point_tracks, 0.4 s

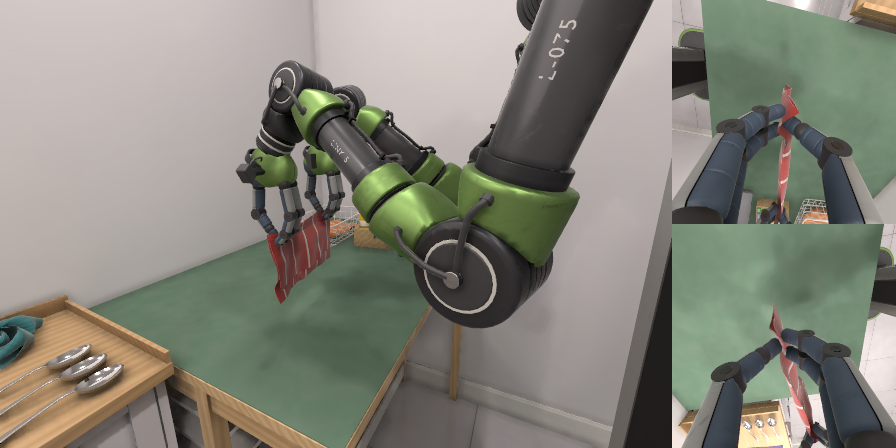R -25 -29 721, 6 97 23, 83 8 -56, 0, tips 0 -10 146, 12 5 147, -12 6 148. L -101 19 548, 7 97 23, -91 -3 41, 0, tips 0 6 146, 12 -7 148, -12 -7 148. Base. Camera 1127, -4 -97 -25
0: (320.4, 157.6, 0.693)
1: (320.9, 210.2, 0.726)
2: (327.8, 210.7, 0.715)
3: (0.000, -0.010, 0.146)
4: (0.012, 0.005, 0.147)
5: (-0.012, 0.006, 0.148)
10: (269.9, 164.6, 0.521)
11: (273.2, 233.4, 0.552)
12: (282.6, 233.9, 0.544)
13: (0.000, 0.006, 0.146)
14: (0.012, -0.007, 0.148)
15: (-0.012, -0.007, 0.148)
base: (0.000, 0.000, 0.000)

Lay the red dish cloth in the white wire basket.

0: (315.9, 146.5, 0.752)
1: (317.6, 195.6, 0.784)
2: (323.8, 195.7, 0.772)
3: (0.000, 0.010, 0.136)
4: (0.012, -0.009, 0.140)
5: (-0.012, -0.011, 0.140)
10: (268.0, 149.3, 0.580)
11: (272.4, 212.3, 0.611)
12: (281.0, 212.3, 0.602)
13: (0.000, -0.014, 0.135)
14: (0.012, 0.009, 0.140)
15: (-0.012, 0.009, 0.140)
